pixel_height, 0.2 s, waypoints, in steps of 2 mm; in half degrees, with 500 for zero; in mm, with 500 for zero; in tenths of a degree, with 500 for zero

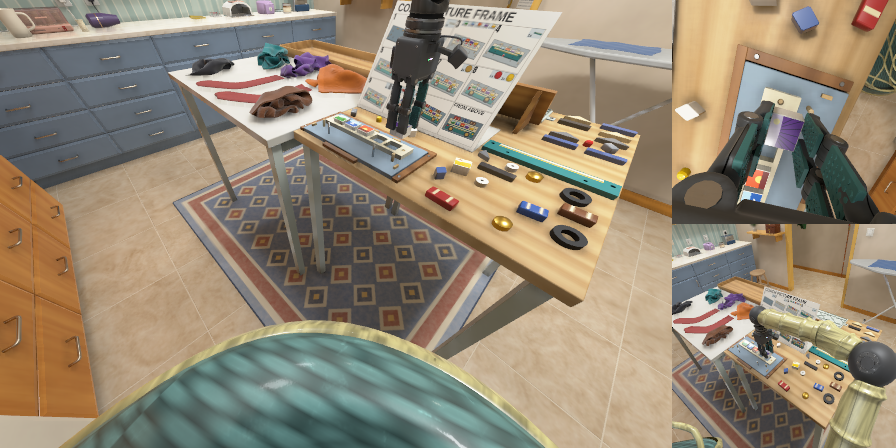R 153 219 515, 0 100 -1, -73 -1 -69, 32. Base. Camera 1135, 0 74 67, 100 0 0

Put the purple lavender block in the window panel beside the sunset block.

R387114455501501500469
